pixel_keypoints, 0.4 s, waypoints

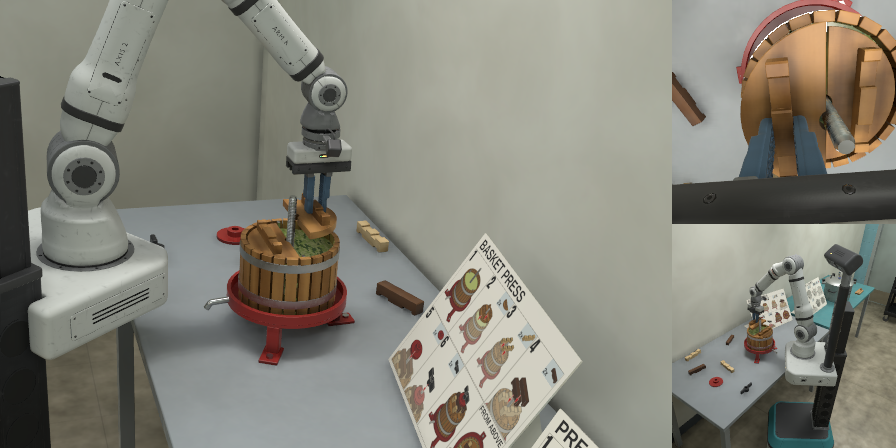R -38 -35 1649, -8 91 40, -93 8 -35, 16. Base. Camera 1629, 8 -92 -39

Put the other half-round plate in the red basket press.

R482397507483486505472488508 B500500500
